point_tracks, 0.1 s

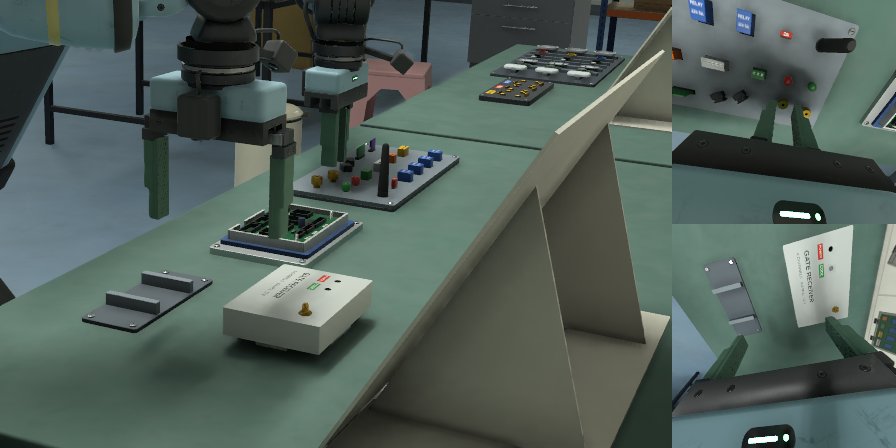R -106 -9 1003, -4 95 30, 92 15 -35, 109. L -3 -93 1506, -5 95 30, -38 26 -89, 23. Base. Camera 412, 5 -95 -30
0: (217.3, 79.6, 0.967)
1: (153.8, 202.4, 1.026)
2: (281.9, 223.2, 0.980)
10: (337.2, 65.1, 1.471)
11: (326.9, 157.2, 1.488)
12: (338.8, 150.8, 1.525)
base: (0.000, 0.000, 0.000)

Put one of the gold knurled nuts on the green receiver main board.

0: (217.3, 79.5, 0.967)
1: (153.8, 202.4, 1.026)
2: (281.9, 223.1, 0.980)
10: (337.3, 67.8, 1.472)
11: (327.1, 159.8, 1.488)
12: (339.1, 153.3, 1.526)
